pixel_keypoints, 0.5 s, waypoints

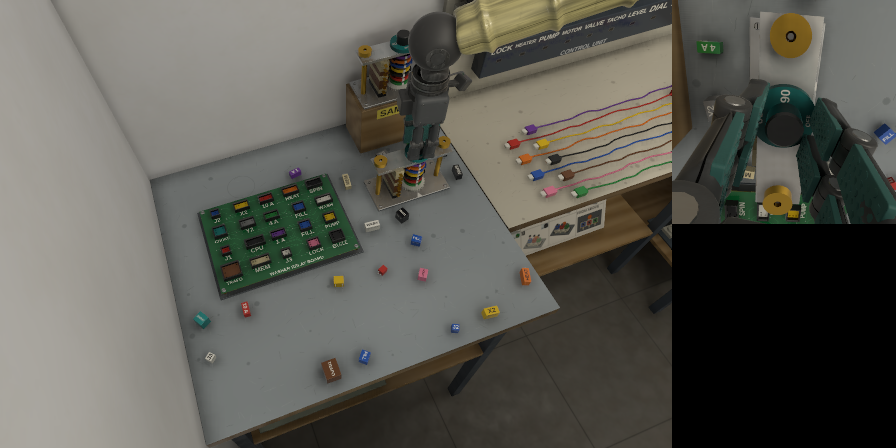R 162 -159 962, 2 54 84, 14 83 -54, 34. Base. Camera 1679, -2 -54 -84

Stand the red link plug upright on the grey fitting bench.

R593278456579333467588376453 B500500500
